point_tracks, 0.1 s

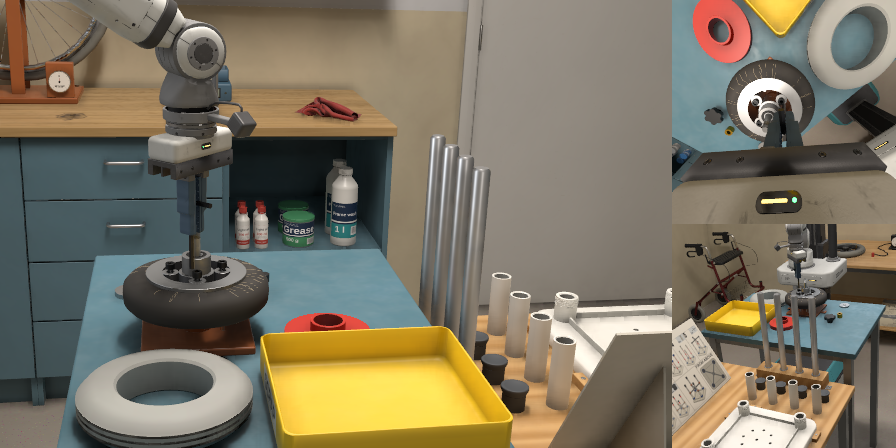R -187 -1 1173, -4 95 30, -53 24 -82, 5. Base. Camera 534, 4 -95 -30
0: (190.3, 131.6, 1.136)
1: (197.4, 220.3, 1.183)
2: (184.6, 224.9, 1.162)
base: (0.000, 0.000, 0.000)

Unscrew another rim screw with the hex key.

0: (178.3, 130.9, 1.133)
1: (186.9, 221.1, 1.175)
2: (172.2, 223.0, 1.165)
